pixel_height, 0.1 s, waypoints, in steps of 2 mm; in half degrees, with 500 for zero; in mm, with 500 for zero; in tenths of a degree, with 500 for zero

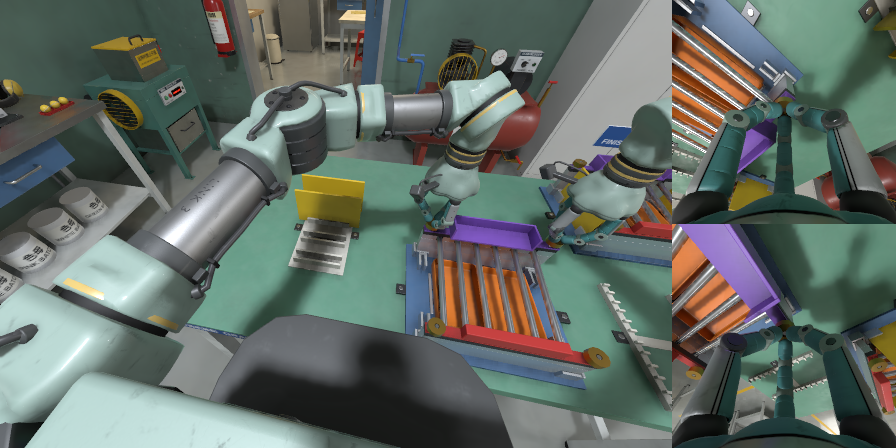R 460 395 318, 1 100 1, 96 -1 28, 6, tips 0 -11 146, 10 6 146, -9 7 146. L 215 394 365, 0 100 1, -87 0 50, 7, tips 0 12 146, 9 -6 146, -11 -5 146. Base. Camera 1336, 0 75 66, 100 0 0

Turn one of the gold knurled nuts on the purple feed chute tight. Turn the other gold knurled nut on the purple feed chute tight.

R558236467500604501501t500499501i500500500m498498500 L434220467500604500501t500500501i501501500m501499501 B500500500
